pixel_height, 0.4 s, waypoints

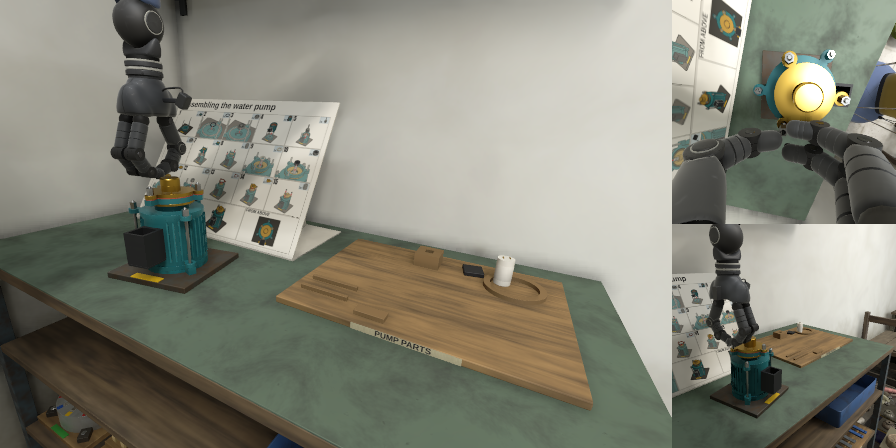R -346 126 655, 0 100 0, -27 0 -96, 1, tips 0 -14 159, 15 12 161, -15 8 160. Base. Camera 303, 1 30 95, 100 -4 0

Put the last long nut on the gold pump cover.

R156178170500500500499t500502499i500498498m500500500 B500500500
